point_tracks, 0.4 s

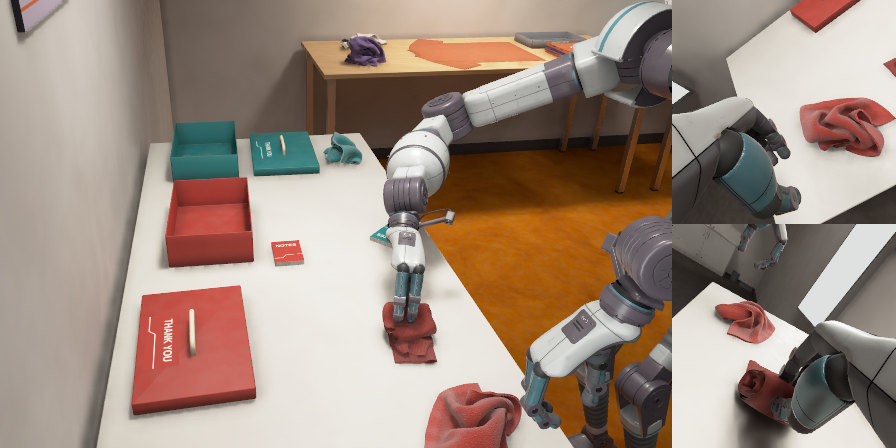R 143 176 1250, -7 99 12, -12 12 -99, 10, tips 23 44 152, 30 75 154, 6 75 154. L 326 249 871, 23 84 50, 96 -29 5, 41, tips 22 -27 153, 29 -89 155, 6 -89 154. Base. Camera 789, 2 -88 -47
0: (410.9, 251.6, 1.236)
1: (406.0, 308.4, 1.265)
2: (405.9, 312.3, 1.236)
3: (0.023, 0.044, 0.152)
4: (0.030, 0.075, 0.154)
5: (0.006, 0.075, 0.154)
10: (563.9, 337.1, 0.811)
11: (587.9, 394.2, 0.872)
12: (547.1, 407.5, 0.869)
13: (0.022, -0.027, 0.153)
14: (0.029, -0.089, 0.155)
15: (0.006, -0.089, 0.154)
base: (0.000, 0.000, 0.000)

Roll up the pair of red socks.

0: (412.7, 250.8, 1.190)
1: (408.0, 304.9, 1.239)
2: (408.6, 309.6, 1.220)
3: (0.022, 0.055, 0.149)
4: (0.030, 0.066, 0.151)
5: (0.006, 0.071, 0.152)
10: (564.0, 337.0, 0.811)
11: (587.9, 394.1, 0.873)
12: (547.2, 407.4, 0.869)
14: (0.029, -0.088, 0.155)
